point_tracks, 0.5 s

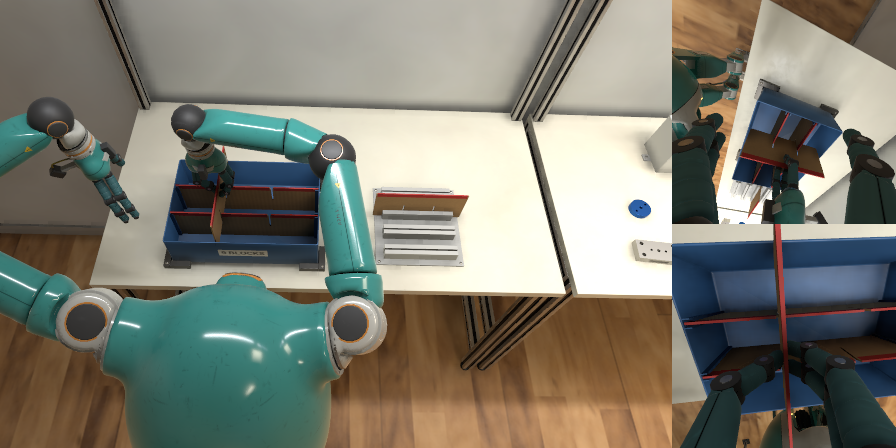R -286 -86 1200, 4 51 86, 100 -1 -4, 0, tips 0 -7 145, 12 7 146, -12 7 146. L -456 -79 1063, 16 44 88, -33 -82 47, 126, tips 0 75 145, 12 -74 147, -12 -74 147. Base. Camera 1150, 4 -51 -86
0: (204.0, 156.9, 1.097)
1: (213.3, 187.8, 1.200)
2: (221.4, 187.7, 1.199)
3: (0.000, -0.007, 0.145)
4: (0.012, 0.007, 0.146)
5: (-0.012, 0.007, 0.146)
10: (89.4, 154.7, 0.957)
11: (118.4, 160.6, 1.097)
12: (127.4, 213.7, 1.028)
13: (0.000, 0.075, 0.145)
14: (0.012, -0.074, 0.147)
15: (-0.012, -0.074, 0.147)
base: (0.000, 0.000, 0.000)

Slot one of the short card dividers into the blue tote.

0: (207.6, 168.6, 1.135)
1: (216.2, 197.6, 1.238)
2: (224.1, 197.5, 1.237)
3: (0.000, 0.015, 0.132)
4: (0.012, -0.011, 0.137)
5: (-0.012, -0.010, 0.137)
10: (89.5, 154.6, 0.957)
11: (118.4, 160.5, 1.097)
12: (127.4, 213.7, 1.028)
